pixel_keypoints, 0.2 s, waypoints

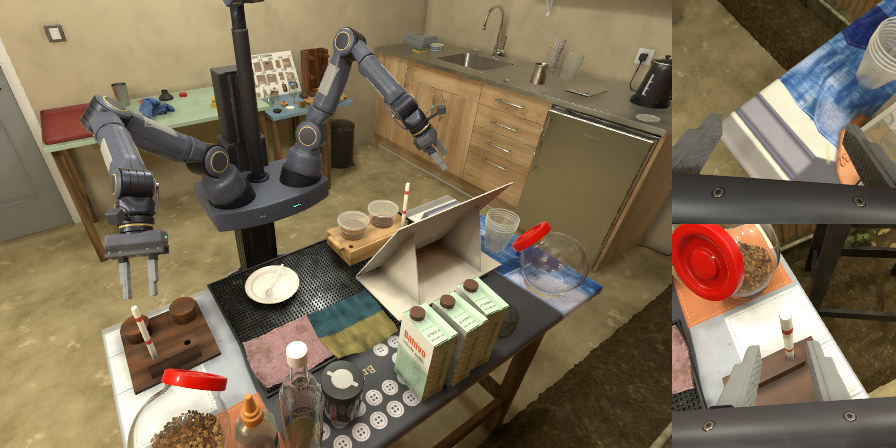R -398 138 790, 12 98 -12, -98 10 -16, 39. L 364 -220 1310, 65 69 32, -21 57 -80, 104. Base. Camera 782, 0 -82 -58

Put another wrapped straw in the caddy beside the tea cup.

R301513500 L586361500606414500606390500 B500500500
